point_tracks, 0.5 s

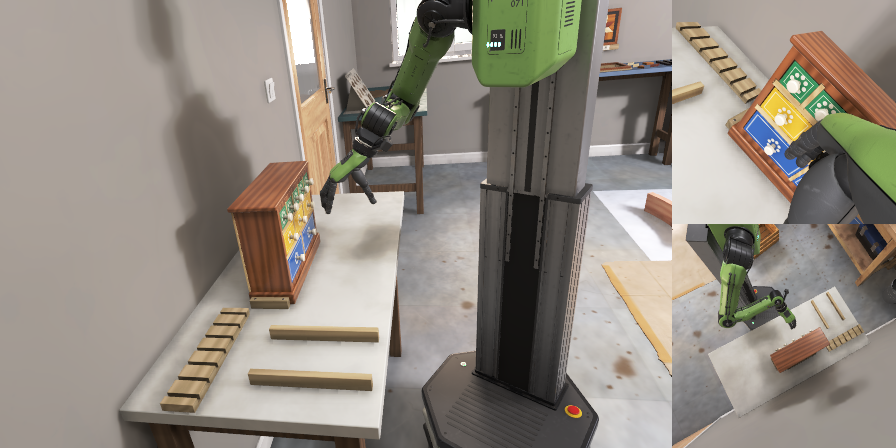R 36 -51 1151, 17 87 46, -98 20 0, 96, tips 16 -12 123, 21 106 124, 3 107 125, -13 107 122. Base. Camera 663, -11 -90 -42
0: (341.4, 159.4, 1.096)
1: (371.4, 198.8, 1.151)
2: (327.0, 207.7, 1.151)
3: (0.016, -0.012, 0.123)
4: (0.021, 0.106, 0.124)
5: (0.003, 0.107, 0.125)
6: (-0.013, 0.107, 0.122)
base: (0.000, 0.000, 0.000)

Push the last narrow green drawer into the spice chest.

0: (346.5, 157.3, 1.099)
1: (379.4, 200.4, 1.109)
2: (336.3, 206.8, 1.153)
3: (0.016, -0.012, 0.124)
5: (0.004, 0.107, 0.125)
6: (-0.013, 0.106, 0.122)
